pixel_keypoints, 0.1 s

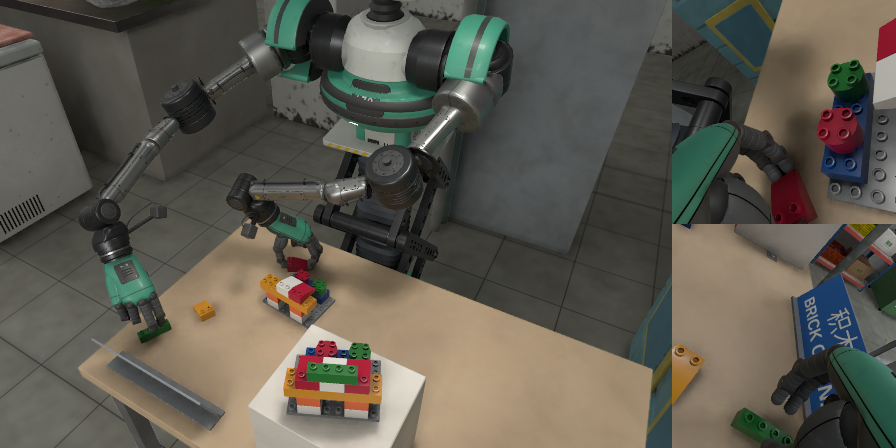R -367 183 985, 1 78 63, 58 51 -64, 29, tips 15 25 124, 23 69 125, 6 69 125, -10 40 66, -21 39 60. L -91 91 1157, 0 78 62, -100 3 -4, 44, tips 15 -19 124, 24 -78 125, 7 -78 125, -10 -40 61, -21 -40 55. Base. Camera 812, 0 -78 -63

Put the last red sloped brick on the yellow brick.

R301572500312626498319646502t500501500i500500500m500500499r500500500l500500501 L456487483448549483469547485t501495500i500504500m500503500r500499498l500500499 B500500500
